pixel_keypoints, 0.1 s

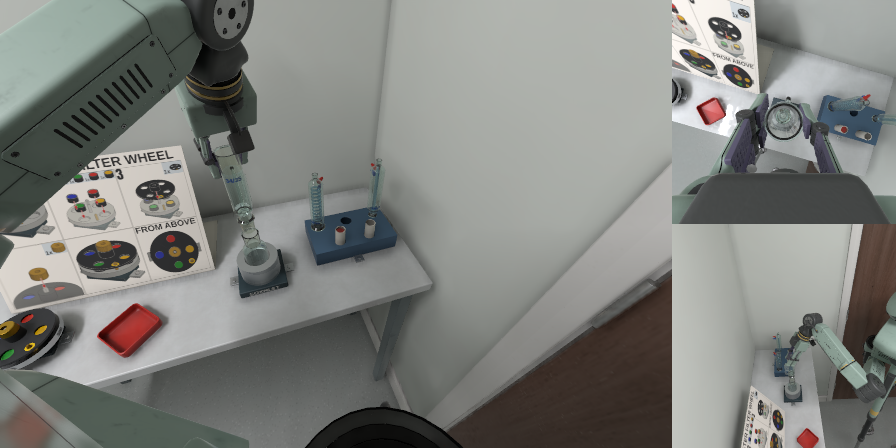R -183 -111 450, -26 37 89, 83 -38 40, 38. Camera 545, 0 -73 -68

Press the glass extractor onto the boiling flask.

R382318499377407504405394495
